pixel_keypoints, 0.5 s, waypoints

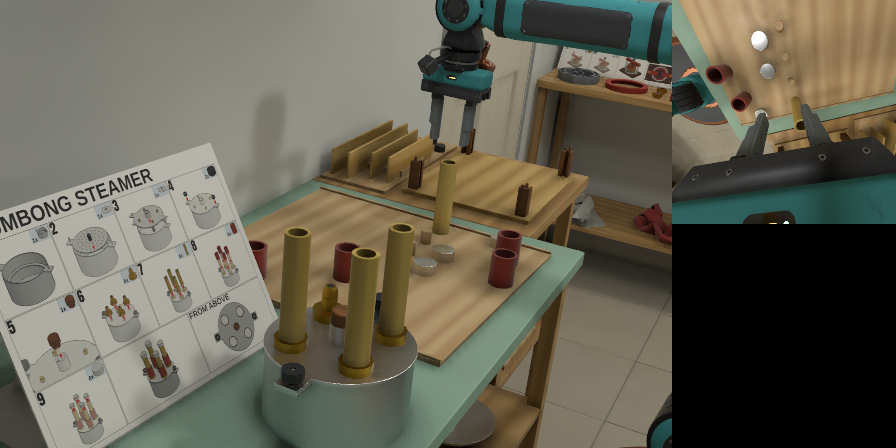R 198 -154 1625, -8 92 38, -84 -26 46, 46. Camera 1514, 7 -92 -39

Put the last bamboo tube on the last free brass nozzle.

R622288548630389548597377547
